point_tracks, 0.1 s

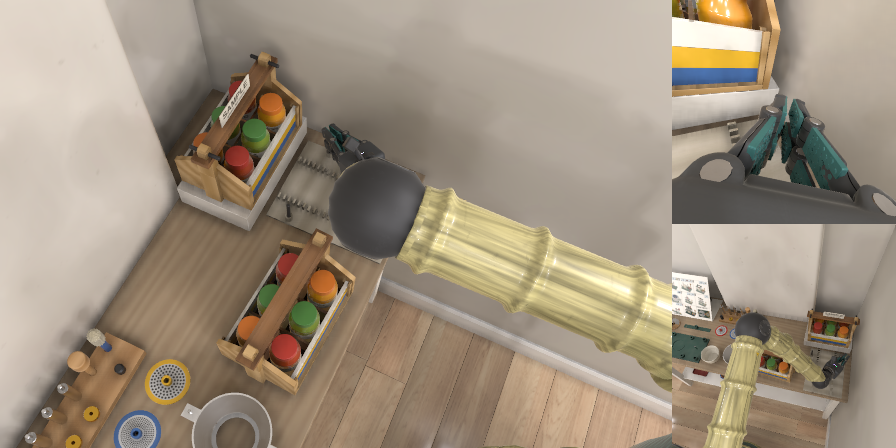R -7 -183 1356, -51 -54 66, 84 -47 27, 7. Camera 2003, 4 -43 -90
0: (362.3, 164.5, 1.276)
1: (326.7, 140.3, 1.353)
2: (337.2, 135.0, 1.360)

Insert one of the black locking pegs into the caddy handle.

0: (362.4, 163.8, 1.273)
1: (328.0, 139.0, 1.350)
2: (336.0, 134.9, 1.356)
